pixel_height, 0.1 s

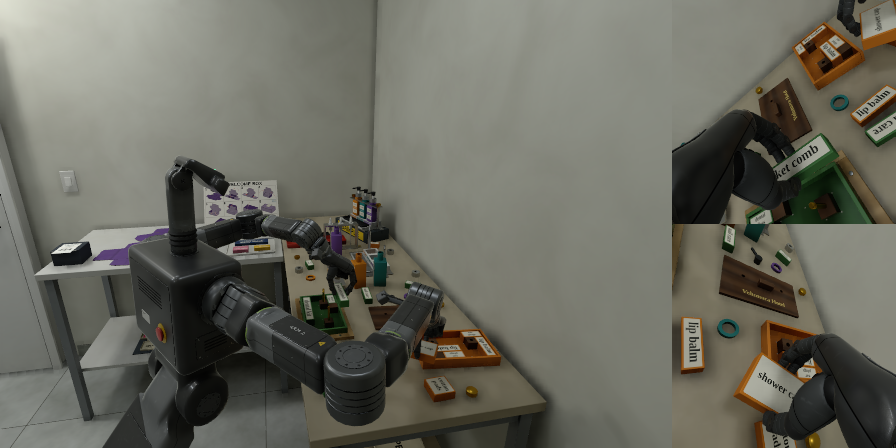R 221 618 820, -1 100 0, 40 0 92, 53, tips 15 13 124, 24 81 125, 6 81 125, -10 42 56, -22 41 51. L 17 575 1040, 0 100 0, -99 0 -16, 24, tips 15 -24 125, 24 -63 125, 6 -62 126, -10 -41 57, -21 -41 52. Base. Camera 719, 0 32 95, 100 0 0

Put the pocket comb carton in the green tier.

R430335102500484499486t501511499i499495499m500494499r500500500l501499501 L326286144500498500485t501487497i499505499m500507497r500500500l500500500 B500500500
